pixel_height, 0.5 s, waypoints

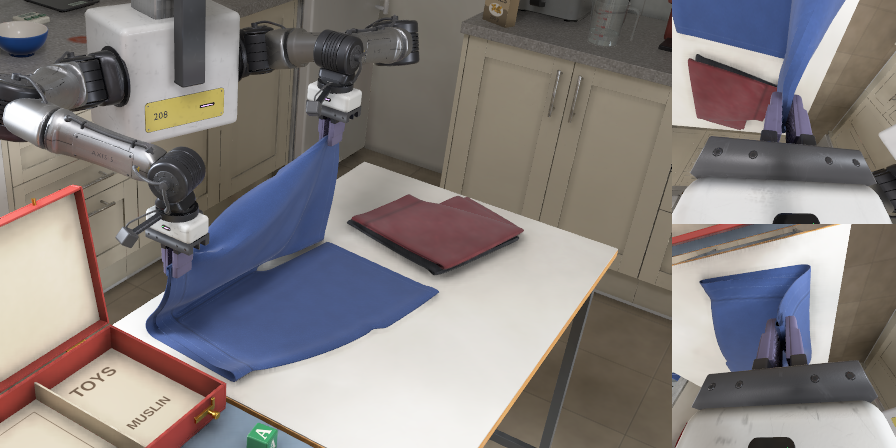R -202 818 1251, 0 100 0, -85 0 53, 9. L 48 703 1578, 0 100 0, -84 -1 55, 10. Base. Camera 969, 4 50 87, 100 -8 0

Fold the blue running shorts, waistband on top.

R185271146500501500495 L341143259499500498495 B500500500
